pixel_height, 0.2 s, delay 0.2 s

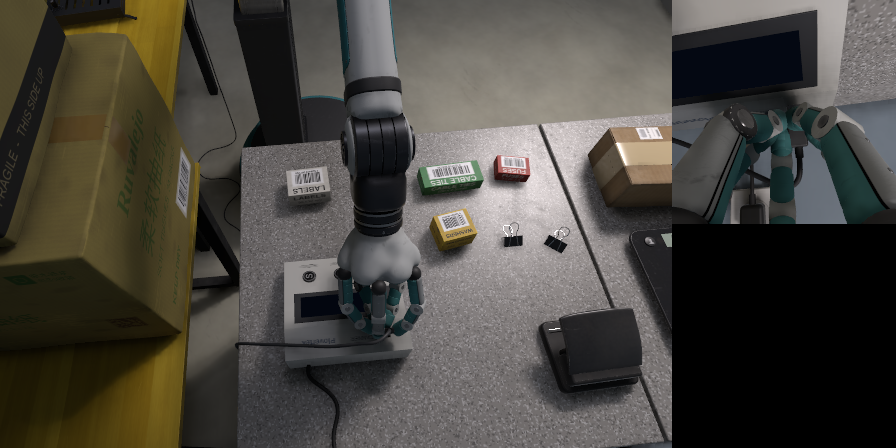R 52 595 161, 5 81 -59, 52 -52 -68, 13, tips 0 -8 146, 10 -1 147, 17 18 149, -8 7 150, -13 -3 146. Camera 683, -1 88 47, 100 1 0

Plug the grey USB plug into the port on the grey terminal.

R378325085510499493487t500503499i493501496m491492495r513496494l503503499
